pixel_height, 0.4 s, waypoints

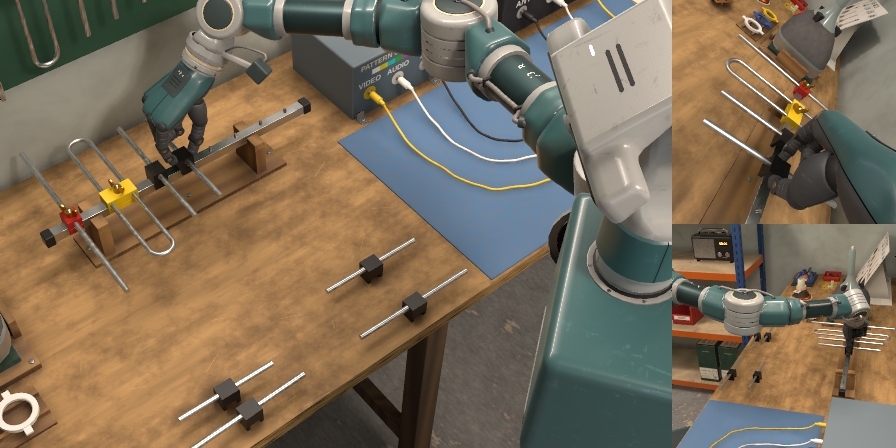R -226 992 998, -2 100 0, -79 -2 -61, 8, tips 15 31 124, 15 63 125, 7 45 63, -10 43 56, -22 42 51. Base. Camera 1086, 0 76 65, 100 0 0

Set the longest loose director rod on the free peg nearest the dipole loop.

R181151097500500500504t500497500i500503500m500500500r500500500l500500500 B500500500
